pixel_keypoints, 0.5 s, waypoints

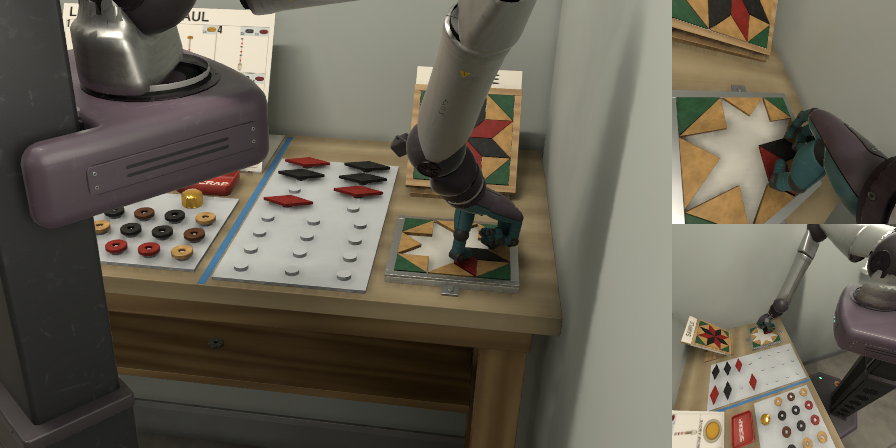R 213 47 1209, 0 88 47, 82 -27 50, 22, tips 17 21 107, 17 72 108, 6 44 74, -10 41 65, -22 40 58. Base. Camera 608, 0 -89 -46

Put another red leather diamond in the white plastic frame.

R652435504634550503657537504t500499501i500500500m500500501r500499501l501499501 B500500500
